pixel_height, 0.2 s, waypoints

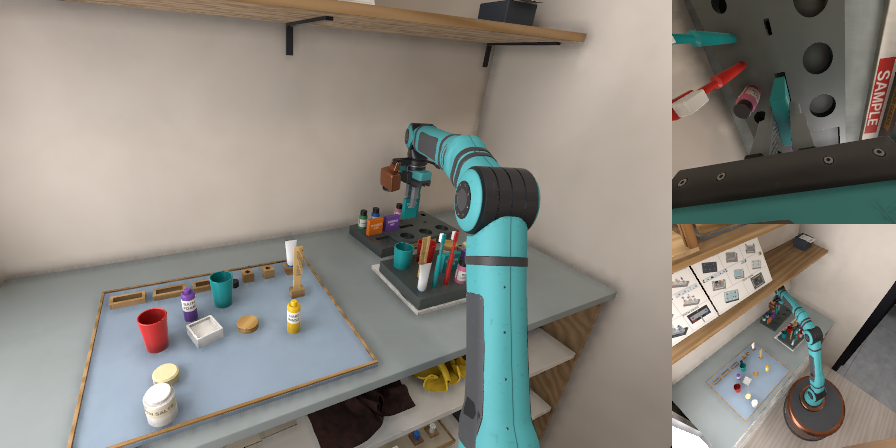R 281 433 1142, 0 100 0, 49 0 -87, 14. Camera 557, 2 42 91, 100 -5 0

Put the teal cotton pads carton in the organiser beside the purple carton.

R408207101500500500498
